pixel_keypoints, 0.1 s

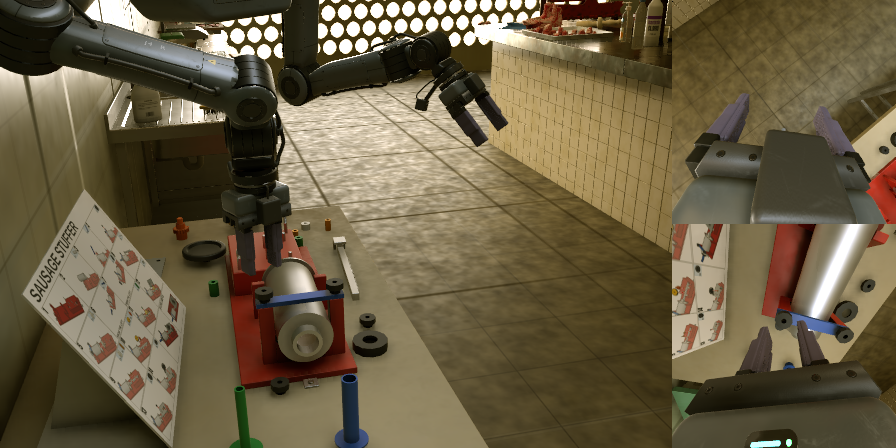R -118 60 1083, 4 93 37, 79 -25 56, 37. L 320 -194 1425, 59 80 -1, -57 41 -71, 94. Base. Camera 643, -4 -93 -37

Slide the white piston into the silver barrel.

R419445499409559499440544499 L618291500 B500500500
